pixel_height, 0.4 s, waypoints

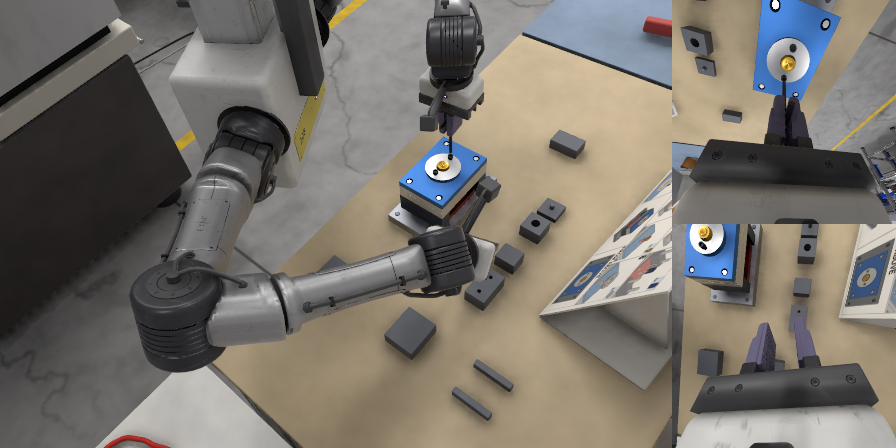R 90 788 517, 30 76 58, 89 0 -46, 26. L 90 766 767, 0 100 0, -80 0 60, 4. Base. Camera 967, -12 80 59, 99 15 0

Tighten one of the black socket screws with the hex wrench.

R469247179 L450125195500500500496 B500500500
